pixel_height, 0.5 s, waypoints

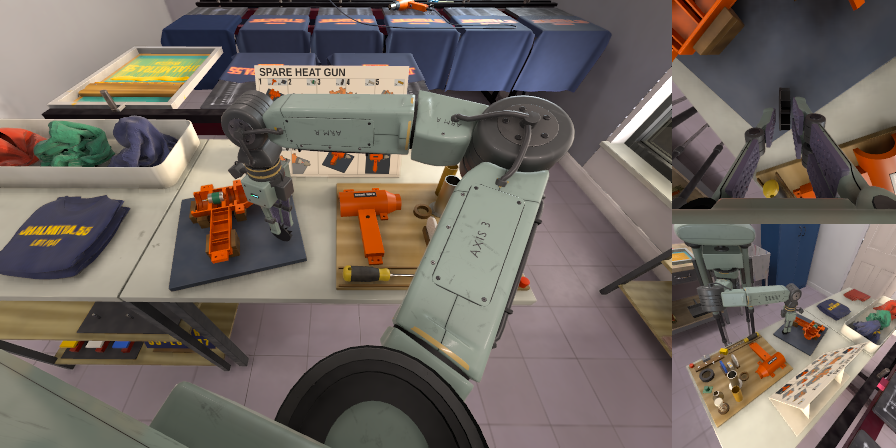R -130 456 387, 1 100 0, 42 0 91, 20. Base. Head 20 50. Camera 536, 0 77 64, 100 0 0

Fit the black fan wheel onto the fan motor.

R278222080500500500489 B500500500
